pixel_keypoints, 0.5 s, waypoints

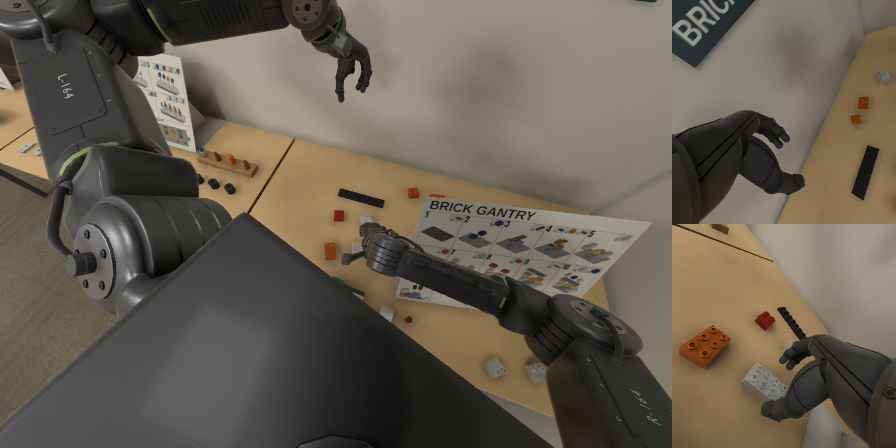R 83 58 635, -1 48 88, -2 -88 48, 54, tips 13 6 105, 20 73 105, 5 73 105, -9 33 55, -18 32 50. L 34 -288 486, 0 48 88, -74 59 -32, 45, tips 12 -10 104, 20 -68 105, 5 -68 105, -8 -34 55, -18 -33 50. Base. Camera 1415, 0 -48 -88

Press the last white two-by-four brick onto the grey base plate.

R533502513528546515527516507t500502500i500497500m500497500r500500500l500500500 L519196500503311498526291502t500500500i500500500m500500500l501500500 B500500500
